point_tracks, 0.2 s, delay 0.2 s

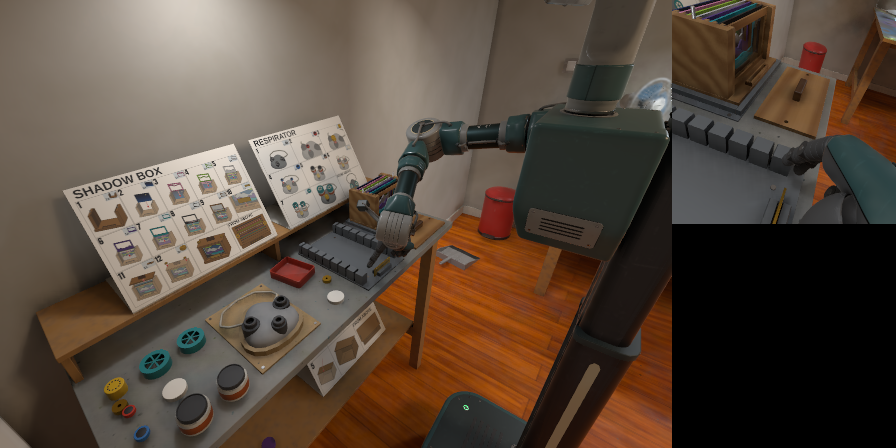R 134 87 923, -28 66 70, 66 -39 64, 96, tips 15 -12 123, 24 106 124, 7 106 126, -10 40 66, -21 39 59. Base. Camera 1447, -4 -87 -50
0: (399.1, 226.1, 0.839)
1: (369.6, 262.7, 0.886)
2: (392.6, 244.5, 0.960)
3: (0.015, -0.012, 0.123)
4: (0.024, 0.106, 0.124)
5: (0.007, 0.106, 0.126)
6: (-0.010, 0.040, 0.066)
7: (-0.021, 0.039, 0.059)
base: (0.000, 0.000, 0.000)

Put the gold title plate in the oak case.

0: (399.0, 228.6, 0.843)
1: (369.6, 264.9, 0.889)
2: (392.6, 246.7, 0.963)
3: (0.015, -0.012, 0.124)
5: (0.007, 0.105, 0.125)
6: (-0.010, 0.040, 0.065)
